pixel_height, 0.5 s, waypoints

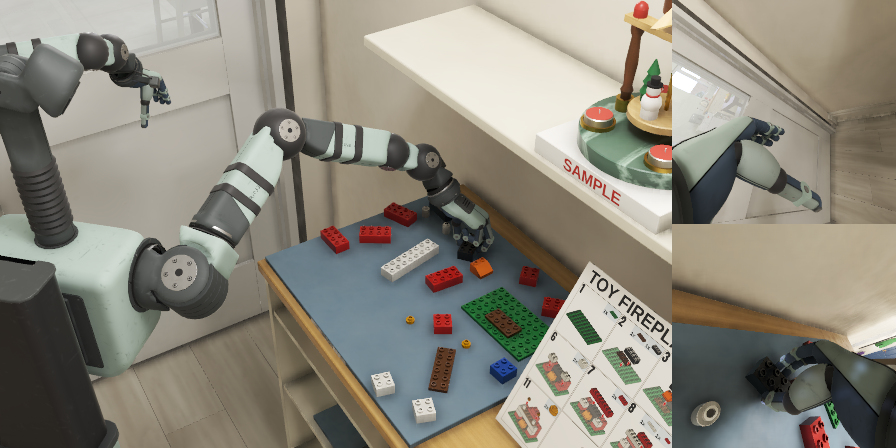R 213 1030 1272, 1 100 0, 90 -1 -43, 28, tips 13 18 105, 20 59 105, 5 59 106, -8 34 56. L -417 829 1498, 0 100 0, -28 0 -96, 81, tips 13 10 103, 18 -89 104, 3 -89 105, -11 -90 102. Base. Camera 1063, -3 61 80, 100 5 0

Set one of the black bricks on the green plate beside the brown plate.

R471235054500499500483t501519494i499490498m499489496r500500496 L154110234500500500500 B500500500
